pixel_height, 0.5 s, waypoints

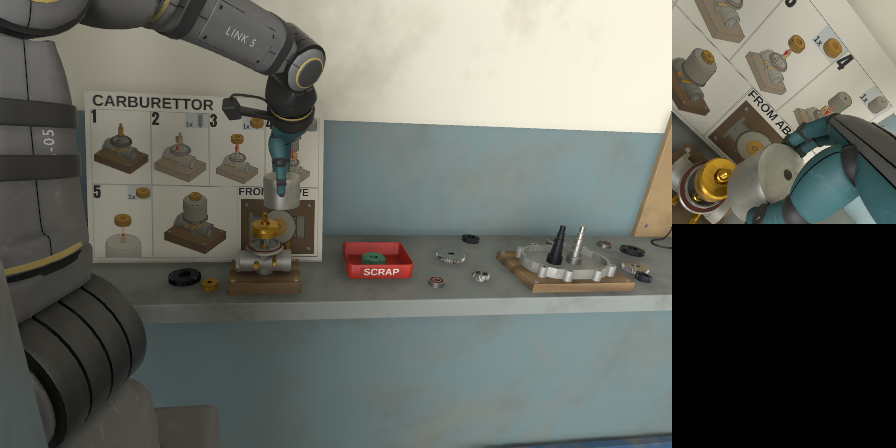R -76 196 667, 1 100 -1, -11 1 99, 52, tips 13 7 105, 20 71 105, 5 71 105. Base. Camera 376, 2 36 93, 100 -6 0

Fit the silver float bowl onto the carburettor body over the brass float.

R263191162501500501486t501519498i499489499m500491498 B500500500
